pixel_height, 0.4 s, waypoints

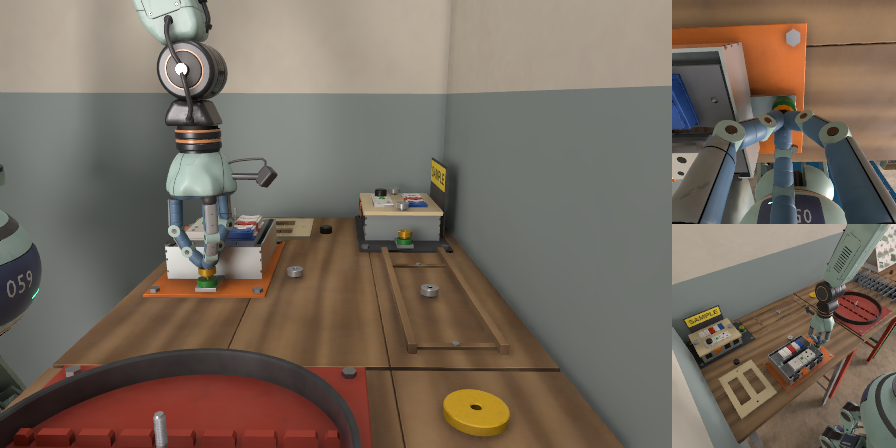R -181 218 683, 1 100 1, -54 1 -84, 0, tips 0 -8 147, 6 4 147, -8 4 147. Base. Camera 271, 0 24 97, 100 0 0

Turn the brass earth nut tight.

R205261045500583502500t500500498i503502498m505500498 B500500500
